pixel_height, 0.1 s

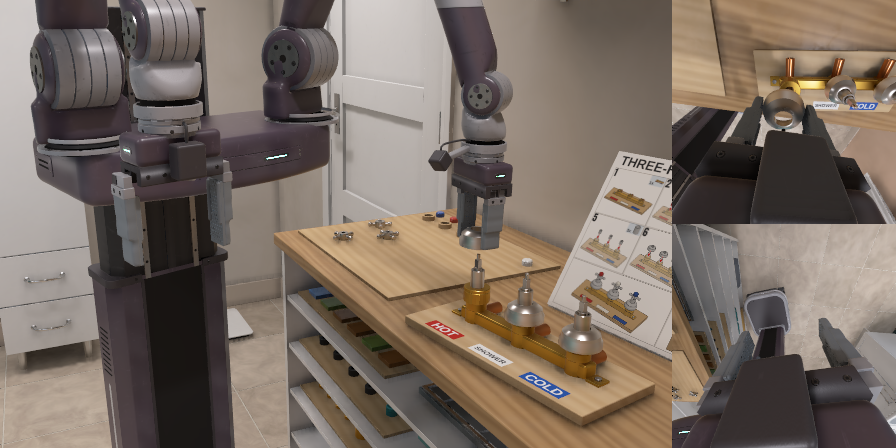R -174 232 706, 0 100 0, -77 0 -64, 94. L 224 331 1033, -1 100 1, 37 1 -93, 57. Base. Camera 491, 0 29 96, 100 1 0

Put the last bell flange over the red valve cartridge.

R177241260 L478237160499501500490 B500500500
